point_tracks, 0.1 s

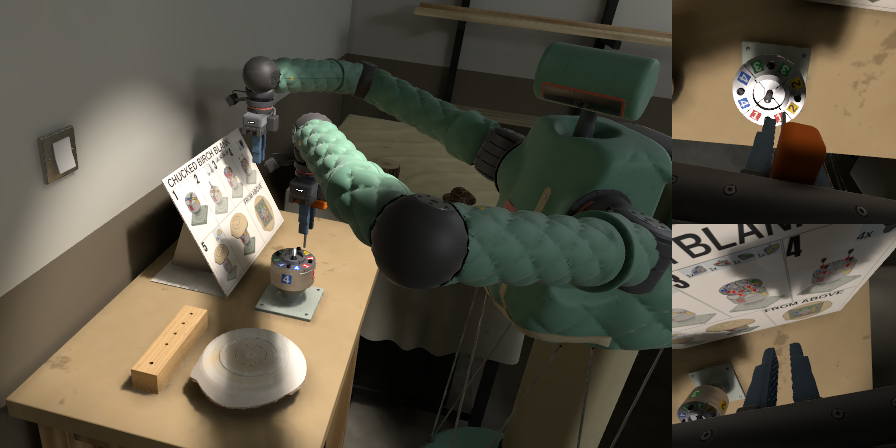R -199 -172 1406, -9 89 45, 24 -42 87, 14. L -65 4 1202, -10 89 45, 34 -39 85, 19. Camera 739, 10 -89 -45
0: (259.0, 110.2, 1.352)
1: (255.0, 158.1, 1.391)
2: (259.9, 153.9, 1.421)
10: (309.5, 174.1, 1.148)
11: (308.7, 221.4, 1.219)
12: (301.8, 228.5, 1.185)

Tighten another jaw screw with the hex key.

0: (259.0, 110.1, 1.352)
1: (255.1, 158.1, 1.391)
2: (259.9, 153.9, 1.421)
10: (307.4, 172.2, 1.155)
11: (303.1, 220.6, 1.218)
12: (303.5, 224.8, 1.201)
